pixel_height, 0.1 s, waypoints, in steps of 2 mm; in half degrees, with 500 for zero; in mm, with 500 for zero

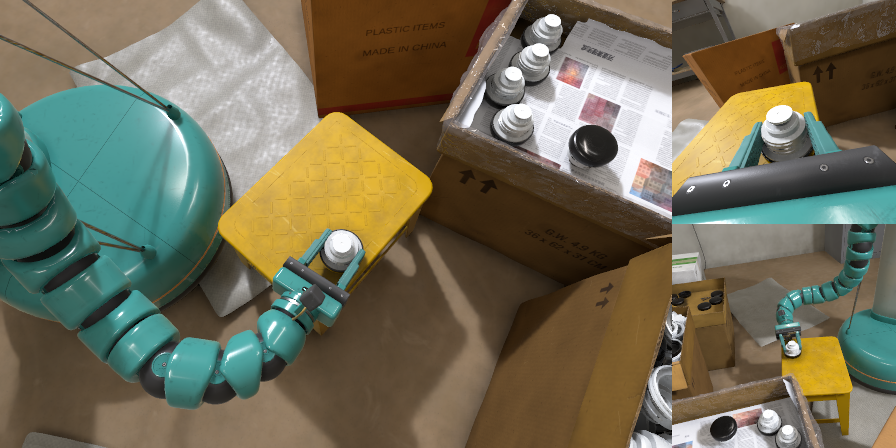R 13 657 192, 52 24 82, 84 1 -54, 55. Camera 967, 0 94 33, 100 0 0

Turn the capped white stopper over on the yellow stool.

R341246153499499500490
